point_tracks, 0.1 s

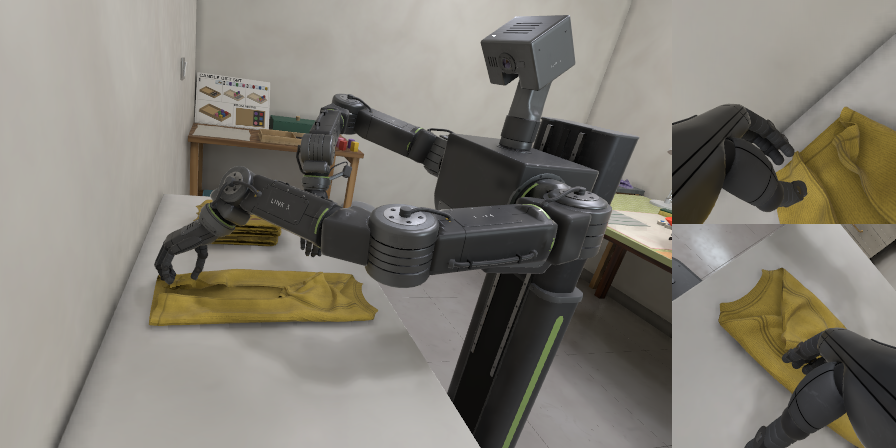R -49 31 938, -22 73 65, 17 68 -71, 81, tips 13 -9 104, 18 85 106, 3 88 105, -11 88 102, -24 86 86. L -281 91 745, -18 91 37, 96 7 28, 25, tips 12 -20 104, 18 -58 105, 3 -59 105, -11 -59 102, -23 -60 92. Base. Camera 472, 15 -92 -37
0: (324.4, 196.5, 0.861)
1: (311.0, 221.8, 0.974)
2: (316.9, 252.4, 0.903)
3: (0.013, -0.009, 0.104)
4: (0.018, 0.085, 0.106)
5: (0.003, 0.088, 0.105)
6: (-0.011, 0.088, 0.102)
7: (-0.024, 0.086, 0.086)
10: (184.7, 212.7, 0.701)
11: (195.3, 273.1, 0.752)
12: (169.1, 272.2, 0.739)
13: (0.012, -0.020, 0.104)
14: (0.018, -0.058, 0.105)
15: (0.003, -0.059, 0.105)
16: (-0.011, -0.059, 0.102)
17: (-0.023, -0.060, 0.092)
base: (0.000, 0.000, 0.000)

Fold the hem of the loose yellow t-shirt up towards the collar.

0: (313.8, 192.3, 0.853)
1: (305.8, 221.1, 0.964)
2: (305.8, 247.8, 0.895)
3: (0.013, 0.003, 0.106)
4: (0.018, 0.083, 0.106)
5: (0.003, 0.087, 0.105)
6: (-0.011, 0.083, 0.102)
7: (-0.024, 0.083, 0.088)
10: (181.7, 213.2, 0.689)
11: (194.4, 274.4, 0.741)
12: (165.9, 273.5, 0.728)
13: (0.013, -0.019, 0.104)
14: (0.018, -0.060, 0.105)
15: (0.003, -0.060, 0.105)
16: (-0.011, -0.060, 0.102)
17: (-0.023, -0.062, 0.092)
